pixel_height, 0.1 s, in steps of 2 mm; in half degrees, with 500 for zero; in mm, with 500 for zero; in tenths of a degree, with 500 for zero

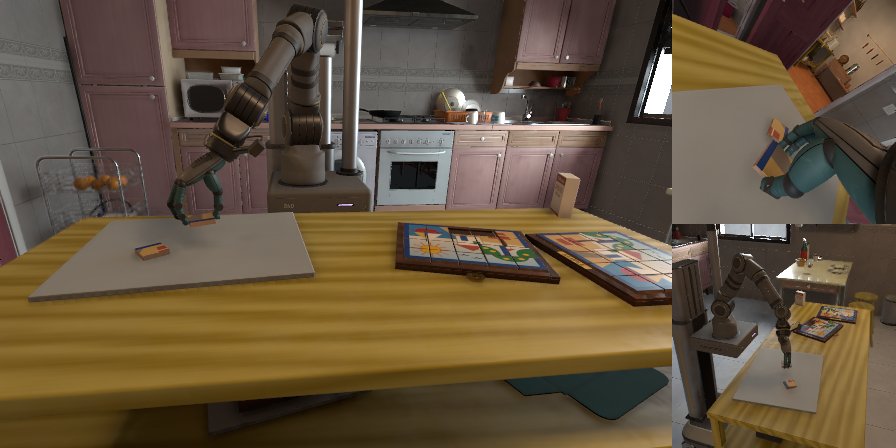R -245 211 628, 2 100 2, -88 3 -48, 41, tips 13 12 105, 18 66 105, 3 66 105. Base. Camera 1095, 1 33 94, 100 -2 0

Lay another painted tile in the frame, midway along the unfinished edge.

R233220442502463498485t501505500i500497500m500499499 B500500500
